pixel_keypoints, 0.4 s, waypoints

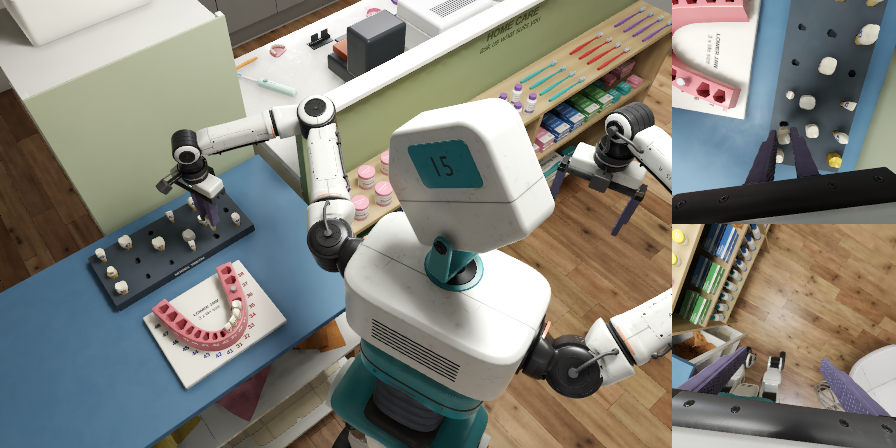R 524 -19 1180, 4 61 79, 84 41 -35, 128. L -329 -16 1449, 2 61 79, -83 -43 35, 23. Base. Camera 1235, -4 -61 -79

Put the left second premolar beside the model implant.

R763428500 L364447451371492451378497457
